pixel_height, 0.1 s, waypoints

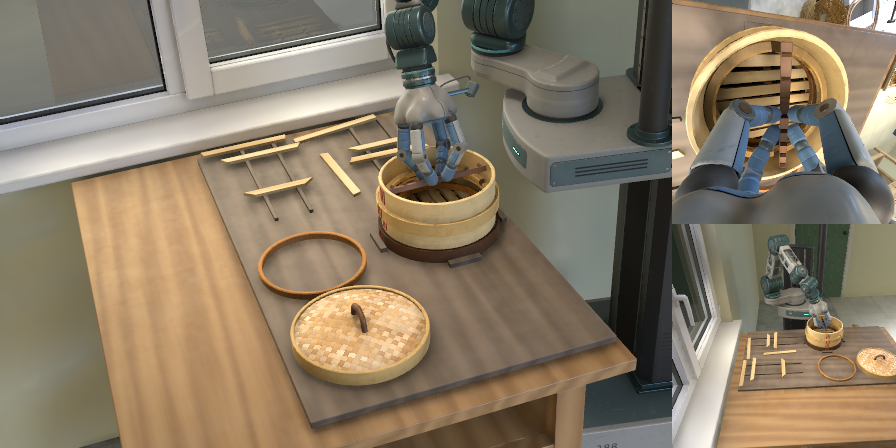R 104 914 1565, 11 93 -36, -45 -27 -85, 17, tips 0 -18 157, 20 0 157, 0 19 157, -19 0 156. Base. Camera 1045, -4 54 84, 100 8 0

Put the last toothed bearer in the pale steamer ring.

R435176125500500500485t500505497i492500496m500491496r508500496
